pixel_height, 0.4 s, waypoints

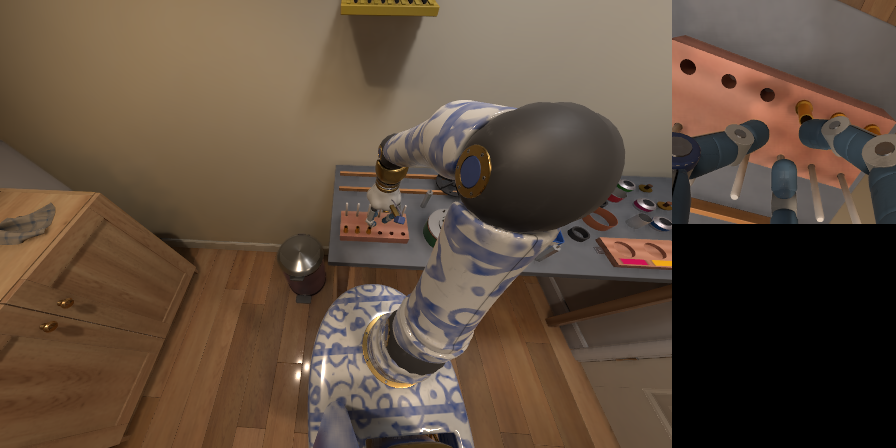R 130 562 401, 0 100 1, -98 0 22, 23, tips 0 -20 146, 17 10 147, -17 10 146. Base. Camera 672, 0 83 56, 100 0 0

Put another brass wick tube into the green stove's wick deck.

R369223083500498501501t500501500i500500500m500500500 B500500500
